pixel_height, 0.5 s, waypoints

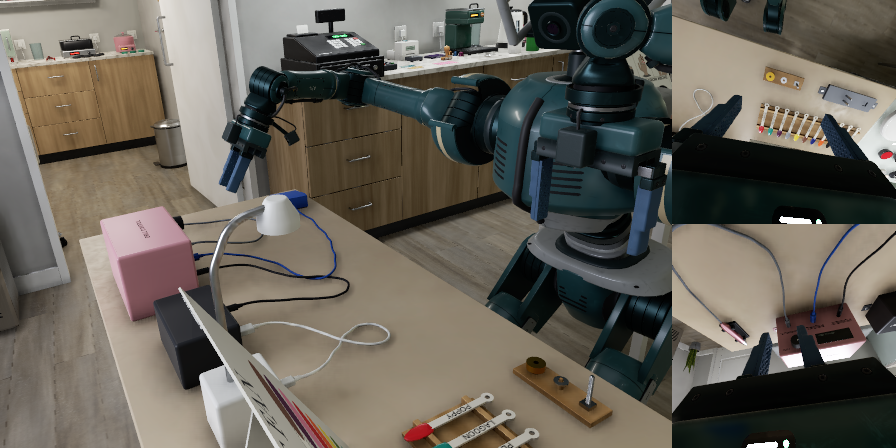R -233 337 1024, -45 86 -25, 49 0 -87, 36. L 263 253 552, 0 100 0, 54 0 -84, 110. Base. Camera 484, -2 39 92, 100 6 0

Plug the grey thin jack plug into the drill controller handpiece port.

R234176158500500499500 L584223231 B500500500
